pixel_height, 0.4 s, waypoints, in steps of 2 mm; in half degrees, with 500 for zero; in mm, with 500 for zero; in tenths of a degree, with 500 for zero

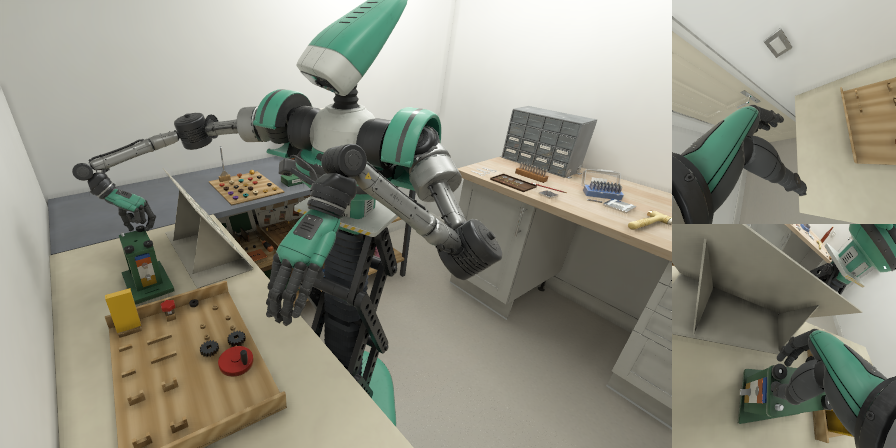R -613 599 1057, 0 100 0, 98 0 19, 33, tips 14 22 125, 24 70 126, 6 70 125, -10 40 66, -22 39 59. L -56 397 492, 0 100 0, 55 0 83, 96, tips 15 12 123, 21 -106 124, 4 -106 125, -13 -107 122, -28 -104 102. Base. Camera 1631, 1 48 88, 100 -2 0

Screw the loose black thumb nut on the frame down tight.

R139225516501500500489t501507500i500494500m500495500r500500499l501500500 L297290617500500500500 B500501500
